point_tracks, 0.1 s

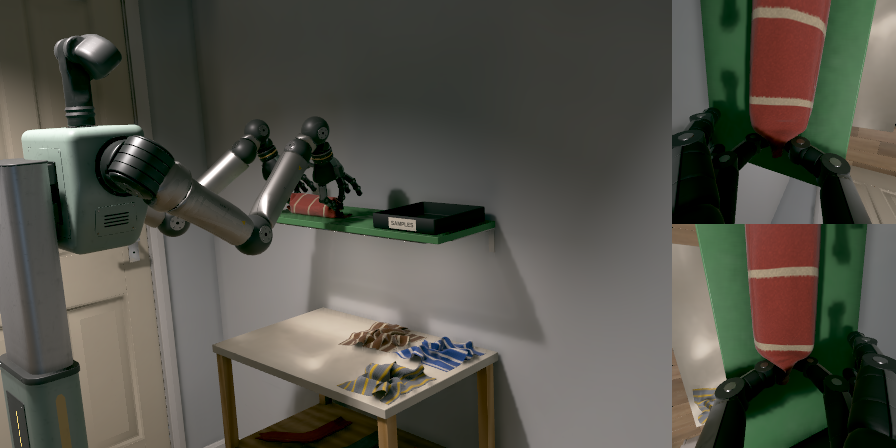R 0 -58 1991, 24 83 51, 63 -53 56, 1, tips 0 -8 145, 23 77 145, 0 10 147, -23 77 145. L -137 -73 2143, 42 86 30, -66 51 -54, 0, tips 0 4 143, 23 -78 145, 0 -14 144, -23 -78 145. Base. Camera 701, -6 -98 -18
0: (324.7, 166.3, 1.930)
1: (332.9, 204.7, 1.985)
2: (337.4, 201.0, 1.997)
3: (0.000, -0.008, 0.145)
4: (0.023, 0.077, 0.145)
5: (0.000, 0.010, 0.147)
6: (-0.023, 0.077, 0.145)
10: (272.9, 164.7, 2.107)
11: (288.1, 200.8, 2.137)
12: (292.6, 197.6, 2.148)
13: (0.000, 0.004, 0.143)
14: (0.023, -0.078, 0.145)
15: (0.000, -0.014, 0.144)
16: (-0.023, -0.078, 0.145)
base: (0.000, 0.000, 0.000)

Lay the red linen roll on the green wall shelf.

0: (324.4, 168.1, 1.930)
1: (332.4, 206.5, 1.984)
2: (336.9, 203.0, 1.995)
3: (0.000, 0.014, 0.132)
4: (0.023, 0.078, 0.145)
5: (0.000, -0.025, 0.125)
10: (272.5, 166.3, 2.107)
11: (287.3, 202.5, 2.137)
12: (291.9, 199.3, 2.148)
13: (0.000, -0.015, 0.132)
15: (0.000, 0.014, 0.130)
